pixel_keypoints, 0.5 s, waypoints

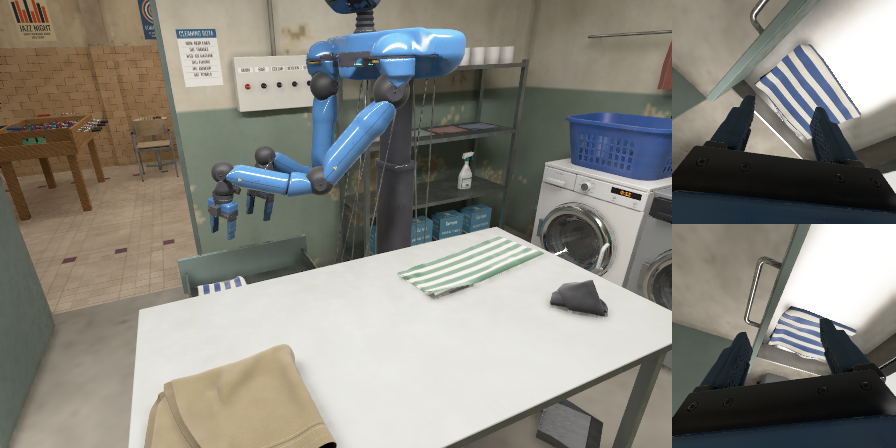R -296 -37 1486, -17 94 28, 82 30 -50, 80. L -400 28 1381, -13 89 44, 86 32 -39, 66. Base. Camera 1476, -3 -92 -39

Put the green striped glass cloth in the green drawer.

R425440500417480506431492496 L383459513395512504381499523 B500500500
